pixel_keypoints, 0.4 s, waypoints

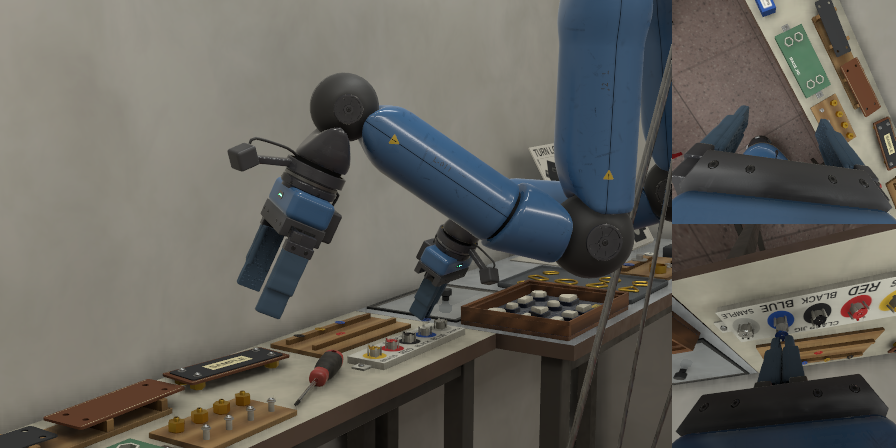R 145 144 1901, -38 83 41, -58 14 -80, 6. L -83 74 1246, -41 90 10, -27 -23 93, 94. Base. Camera 504, -1 -99 -16

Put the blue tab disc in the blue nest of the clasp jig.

R613543501587628499581631501 L469452500 B500500500
